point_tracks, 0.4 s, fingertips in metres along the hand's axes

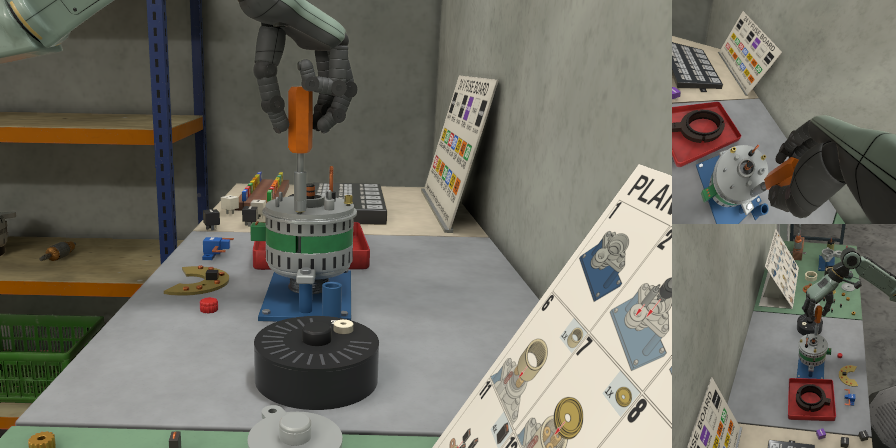R -43 -133 794, -1 97 24, 90 -10 43, 34, tips 19 30 148, 31 83 150, 8 83 150, -13 49 80. Base. Camera 323, 2 -97 -25
0: (300.2, 15.9, 0.765)
1: (280.1, 117.2, 0.782)
2: (319.9, 116.2, 0.806)
3 thumb: (0.019, 0.030, 0.148)
4 index: (0.031, 0.083, 0.150)
5 middle: (0.008, 0.083, 0.150)
6 ring: (-0.013, 0.049, 0.080)
base: (0.000, 0.000, 0.000)

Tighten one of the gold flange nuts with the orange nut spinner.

0: (300.9, 15.6, 0.764)
1: (290.9, 117.8, 0.773)
2: (310.1, 115.2, 0.814)
3 thumb: (0.019, 0.033, 0.148)
4 index: (0.031, 0.079, 0.150)
5 middle: (0.008, 0.078, 0.150)
6 ring: (-0.013, 0.048, 0.079)
